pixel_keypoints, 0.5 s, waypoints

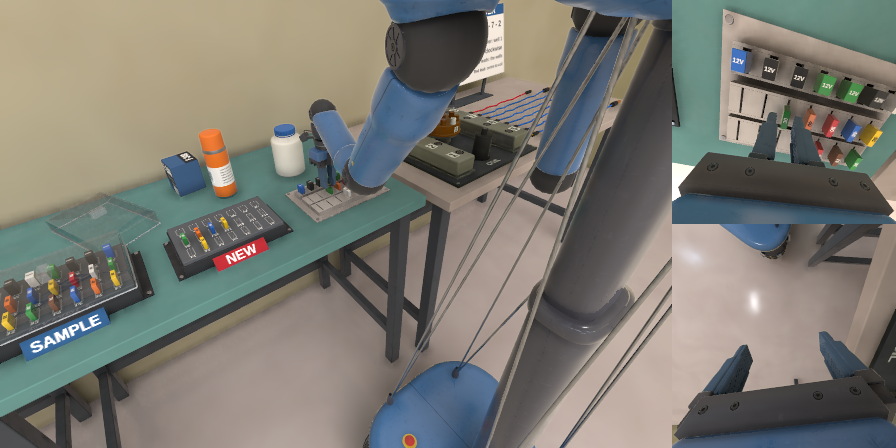R 707 -177 1117, 6 80 60, -74 -36 56, 94. L -25 -135 1113, 5 80 60, 78 -41 48, 22. Base. Camera 614, -6 -80 -60

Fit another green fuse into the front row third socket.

R730363500 L488394512494444507489446517 B500500500
